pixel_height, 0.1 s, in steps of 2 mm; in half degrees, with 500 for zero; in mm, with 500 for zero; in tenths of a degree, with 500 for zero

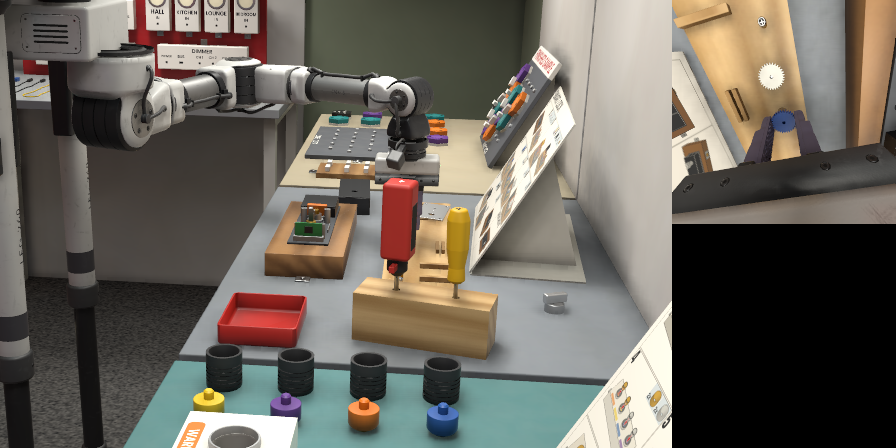R 135 489 1676, 1 100 1, -100 1 9, 28. Base. Camera 1405, 1 28 96, 100 -2 0

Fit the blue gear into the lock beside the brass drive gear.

R389209470500500500472 B500500500
